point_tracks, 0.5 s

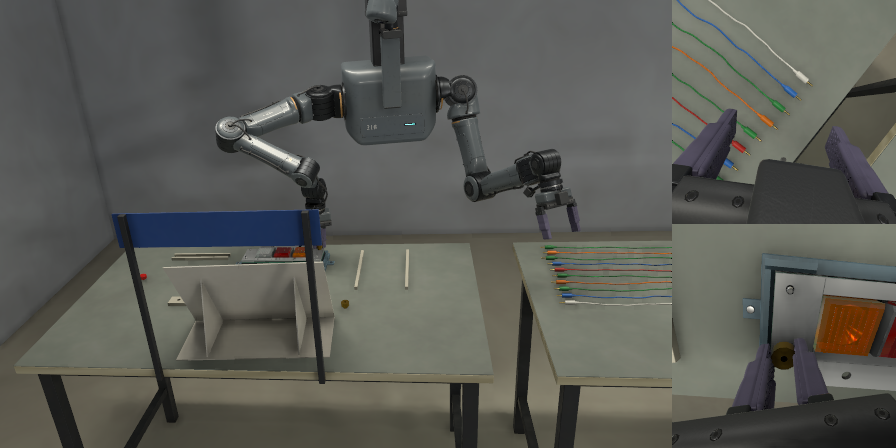R -59 69 2070, 8 91 40, -99 13 -11, 23. L 662 22 1740, 22 97 1, -93 21 -31, 94. Base. Camera 958, -7 -91 -40
0: (315.0, 211.1, 2.022)
1: (324.1, 241.9, 2.073)
2: (312.0, 243.5, 2.068)
10: (551.3, 190.5, 1.739)
11: (544.5, 234.6, 1.722)
12: (575.8, 226.1, 1.758)
base: (0.000, 0.000, 0.000)

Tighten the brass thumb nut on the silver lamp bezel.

0: (315.1, 211.1, 2.022)
1: (321.3, 244.3, 2.057)
2: (315.0, 241.1, 2.084)
10: (551.3, 190.5, 1.739)
11: (544.5, 234.6, 1.722)
12: (575.9, 226.2, 1.758)
